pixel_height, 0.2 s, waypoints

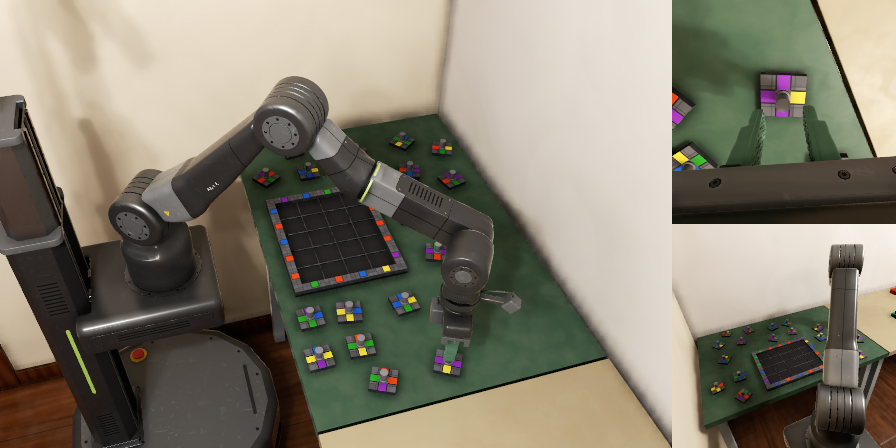R 210 1017 749, -1 100 0, -12 0 -99, 34. Base. Camera 1079, 0 69 73, 100 0 0

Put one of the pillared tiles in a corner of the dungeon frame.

R449346055500500499500 B500500500
